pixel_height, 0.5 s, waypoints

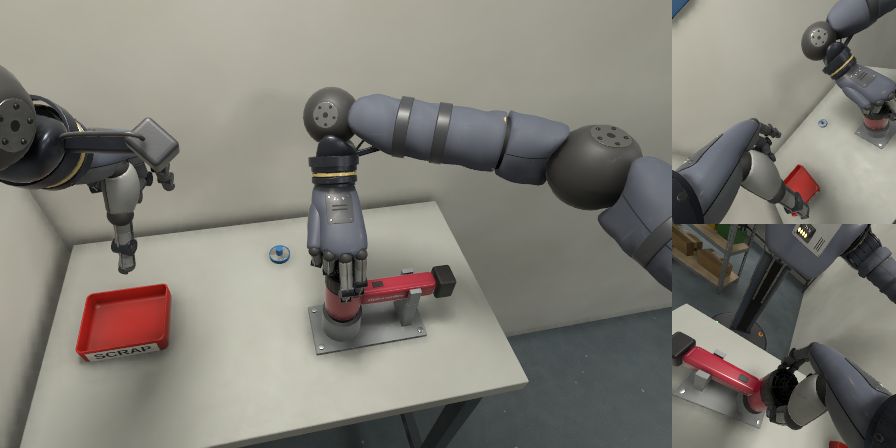R 34 504 374, 0 100 -1, 12 -1 -99, 51, tips 15 12 124, 24 77 126, 6 79 125, -10 43 56, -22 42 51. L -188 341 320, 0 100 0, -9 0 -100, 72, tips 15 12 123, 15 -105 124, 6 -43 74, -10 -40 66, -21 -39 60. Base. Camera 658, 3 73 68, 100 -4 0

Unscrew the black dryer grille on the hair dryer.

R345271153501553500513t500494500i499510500m500507500r500499502l501499500 L147217316500500500501t500500500i500500500m500500500r499500499l501500500 B500500500
